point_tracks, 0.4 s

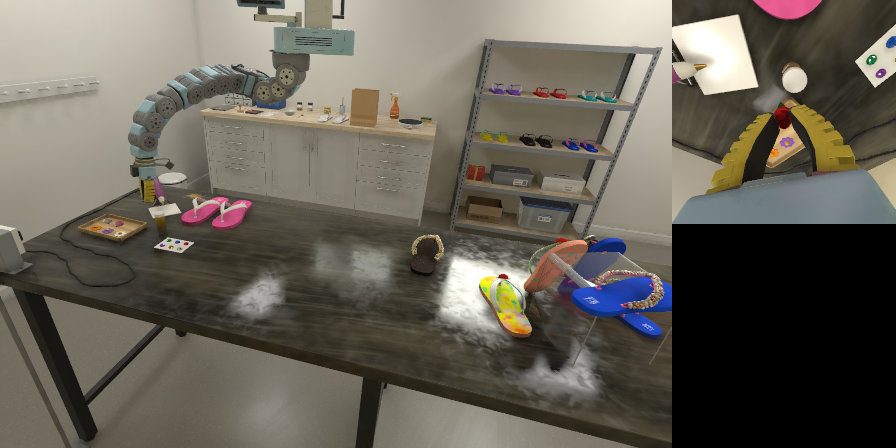R -706 -93 1379, -13 91 39, 65 38 -66, 16. Base. Camera 1589, 4 -89 -46
0: (144.3, 167.0, 1.332)
1: (145.1, 196.5, 1.391)
2: (148.0, 199.7, 1.367)
base: (0.000, 0.000, 0.000)

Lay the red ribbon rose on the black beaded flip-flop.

0: (144.2, 167.1, 1.332)
1: (145.2, 196.8, 1.389)
2: (147.8, 199.7, 1.367)
base: (0.000, 0.000, 0.084)
